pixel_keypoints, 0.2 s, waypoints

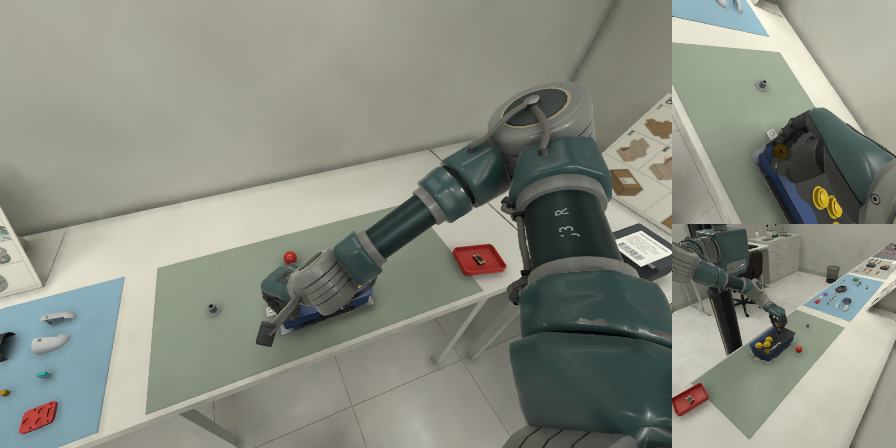R -103 175 588, 1 69 72, -77 -46 45, 20, tips 15 29 125, 24 65 126, 6 63 126, -10 40 66, -21 39 60. Base. Head -20 46. Camera 608, 0 -70 -72

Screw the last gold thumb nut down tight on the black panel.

R440577503452632507445620498t501514496i499491498m500494497r500500498l500500497 B500500500 E498499
